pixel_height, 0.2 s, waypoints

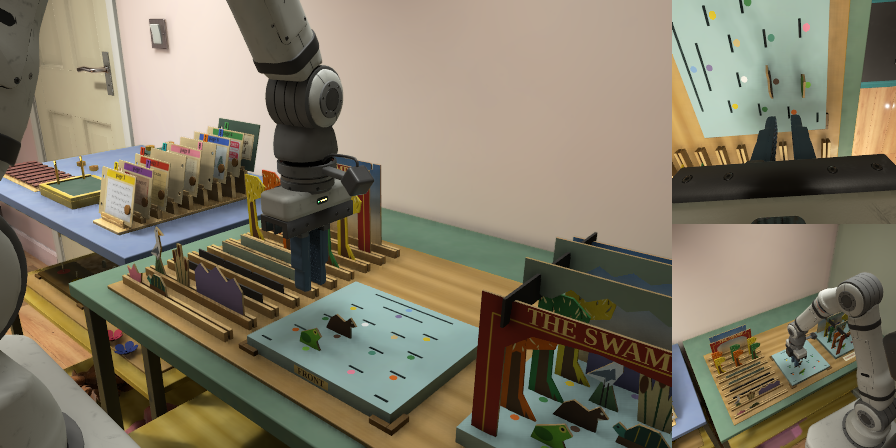R -36 310 660, 0 100 1, -68 1 -73, 16. Base. Camera 411, 0 34 94, 100 1 0

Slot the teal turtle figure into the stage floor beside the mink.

R260271101500500500500
